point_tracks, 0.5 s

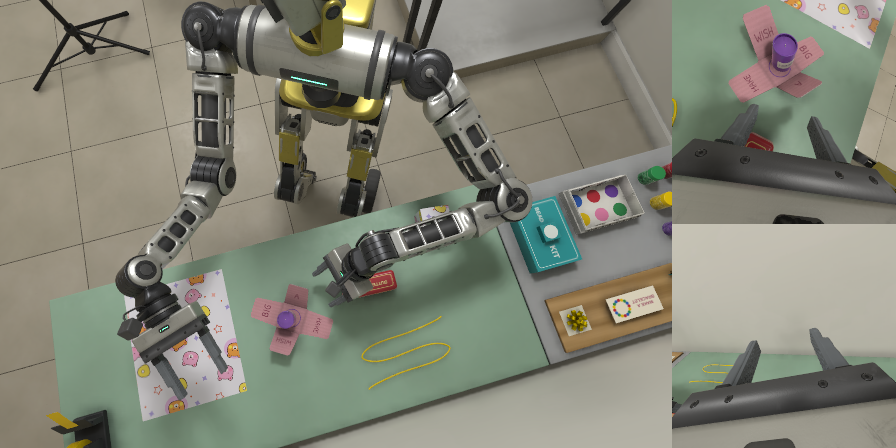R -235 269 641, 53 85 -2, -85 52 -11, 70. L -23 148 860, -50 45 74, -49 -85 19, 69. Base. Camera 940, 0 -22 -97
0: (164.3, 318.4, 0.643)
1: (222.6, 362.8, 0.646)
2: (176.9, 392.0, 0.636)
10: (352.8, 267.5, 0.772)
11: (316.1, 269.6, 0.868)
12: (334.6, 303.4, 0.851)
base: (0.000, 0.000, 0.000)

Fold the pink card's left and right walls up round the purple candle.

0: (164.3, 318.5, 0.643)
1: (222.6, 362.9, 0.646)
2: (176.9, 392.1, 0.636)
10: (365.0, 302.3, 0.755)
11: (329.7, 287.3, 0.859)
12: (334.3, 326.8, 0.839)
